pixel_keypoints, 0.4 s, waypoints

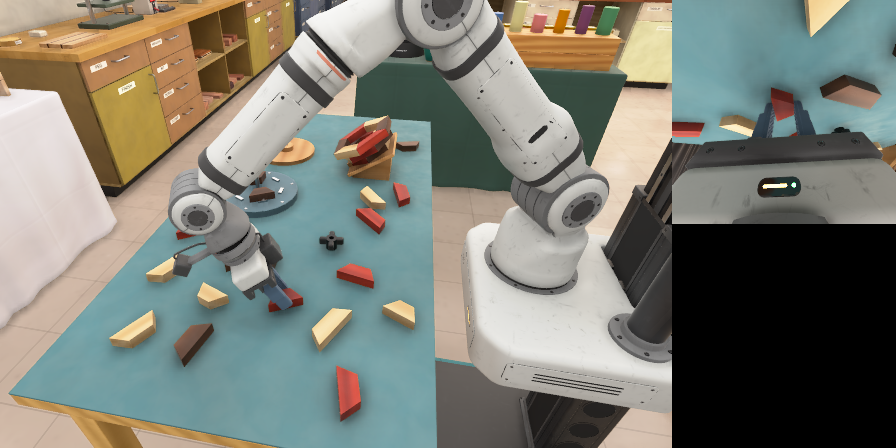R -91 117 667, 40 66 64, -29 -57 77, 28. Base. Camera 513, 0 -81 -59

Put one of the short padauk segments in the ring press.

R405528489446602506443589475
